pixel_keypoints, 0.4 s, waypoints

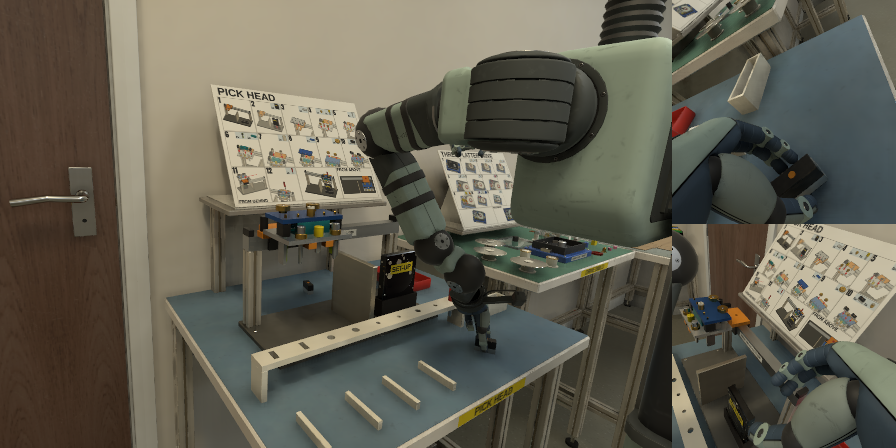R 309 -167 884, -27 90 -35, -91 -13 39, 35, tips 12 15 104, 20 63 105, 5 64 105, -9 34 55. L 303 241 785, 18 98 12, -34 17 -93, 30, tips 12 -18 104, 20 -61 105, 5 -61 105, -8 -34 56. Base. Camera 401, 5 -98 -21

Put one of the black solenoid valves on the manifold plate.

R639329500647392498618390502t500500500i500500500m500500500r500500499 L638590500646680506645666495t500494500i500507500m500505500r500500500 B500500500
